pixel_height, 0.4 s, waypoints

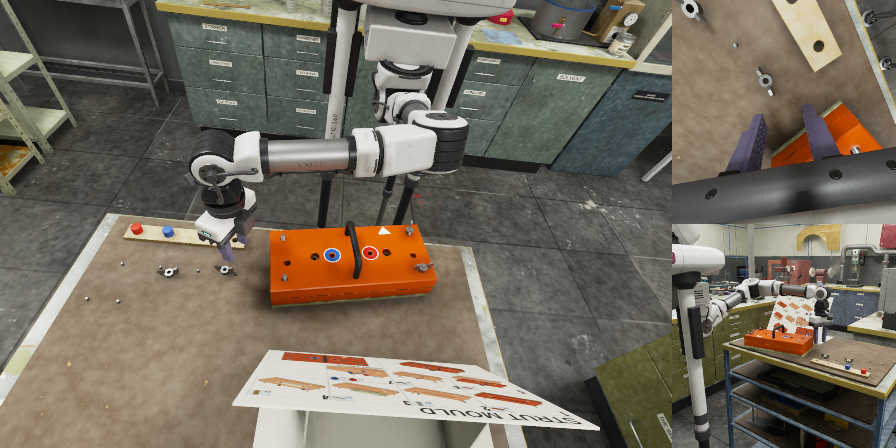R -147 551 394, 0 100 1, 41 -1 91, 38. Base. Camera 649, 7 76 65, 100 -10 0

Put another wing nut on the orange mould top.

R222262048499471500500 B500500500
